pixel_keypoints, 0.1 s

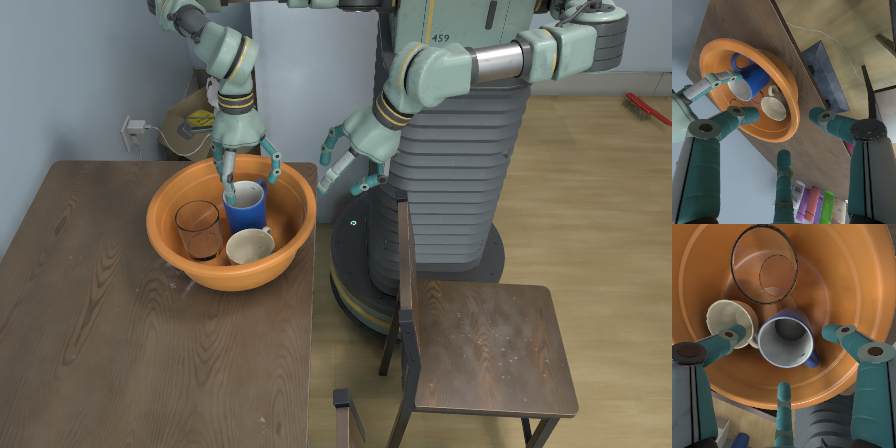R -175 -80 1066, -4 80 60, 21 -59 78, 96, tips 0 -56 147, 48 28 147, -48 28 147. L 0 -77 961, -52 57 64, 85 39 35, 64, tips 0 40 146, 35 -20 147, -35 -20 146. Camera 1603, 1 -69 -73

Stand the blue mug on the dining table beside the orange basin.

R402367520396478516417426519t500500500i500501500m500500500 L539358500519444499478415501t500500500i501500500m500500500
